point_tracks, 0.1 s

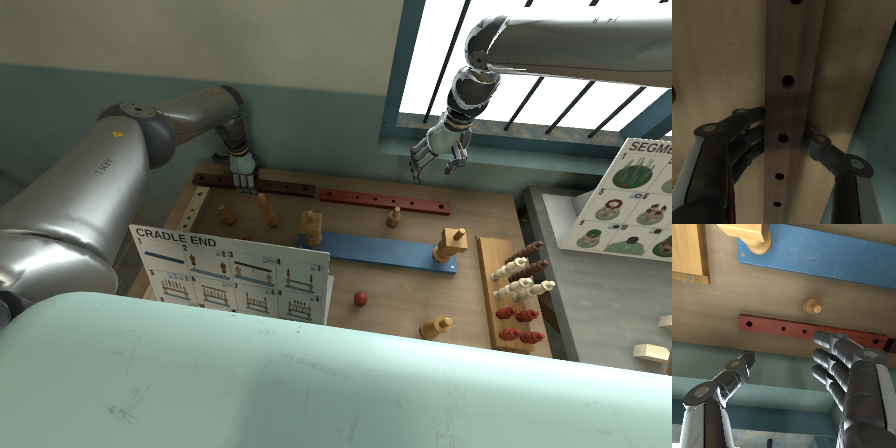R 251 -140 670, -1 50 87, -100 7 -5, 66, tips 0 -43 145, 23 41 147, 0 41 147, -23 40 147. L -287 -141 893, 0 53 85, 13 -84 52, 38, tips 0 28 145, 23 -28 147, 0 -28 147, -23 -28 147. Base. Head 8 60. Camera 1446, 0 -49 -87
0: (449.9, 132.1, 0.565)
1: (448.0, 168.1, 0.672)
2: (415.4, 170.2, 0.667)
3: (0.000, -0.043, 0.145)
4: (0.023, 0.041, 0.147)
5: (0.000, 0.041, 0.147)
6: (-0.023, 0.040, 0.147)
10: (241.5, 156.4, 0.791)
11: (254.6, 176.1, 0.908)
12: (249.5, 188.8, 0.878)
13: (0.000, 0.028, 0.145)
14: (0.023, -0.028, 0.147)
15: (0.000, -0.028, 0.147)
16: (-0.023, -0.028, 0.147)
base: (0.000, 0.000, 0.000)
head: (0.136, 1.048)

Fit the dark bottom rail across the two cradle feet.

0: (449.9, 132.1, 0.565)
1: (448.0, 168.1, 0.672)
2: (415.3, 170.2, 0.668)
3: (0.000, -0.044, 0.145)
4: (0.023, 0.040, 0.147)
6: (-0.023, 0.041, 0.147)
10: (241.2, 154.9, 0.785)
11: (253.7, 176.5, 0.898)
12: (250.0, 185.9, 0.876)
13: (0.000, 0.019, 0.145)
14: (0.023, -0.018, 0.145)
15: (0.000, -0.019, 0.145)
16: (-0.023, -0.019, 0.145)
